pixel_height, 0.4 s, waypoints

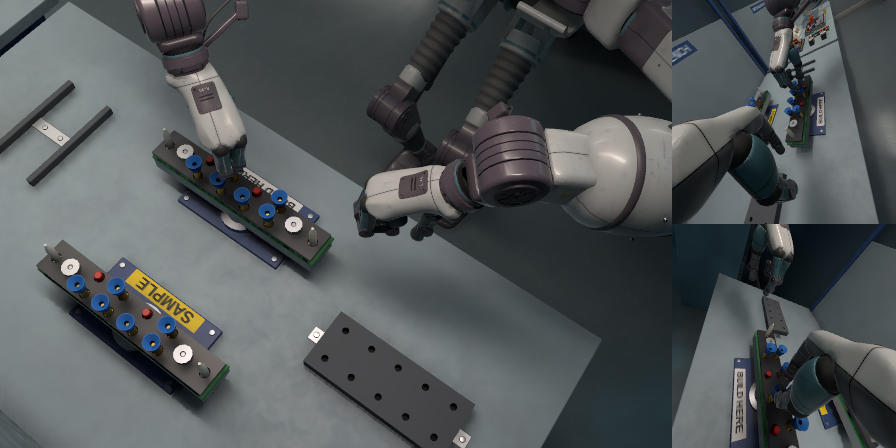R -152 916 578, -1 100 0, 37 0 -93, 0, tips 22 43 153, 24 71 154, 8 55 92. L 98 878 436, 1 100 -2, 100 -1 -7, 31, tips 21 -23 153, 22 -93 155, 9 -55 93. Base. Camera 1058, 2 89 45, 100 -2 0

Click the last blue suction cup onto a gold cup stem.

R229162125501500500500t501505499i501494499m501500493 L392229180500500500501t500500500i500500500m500500500 B500500500
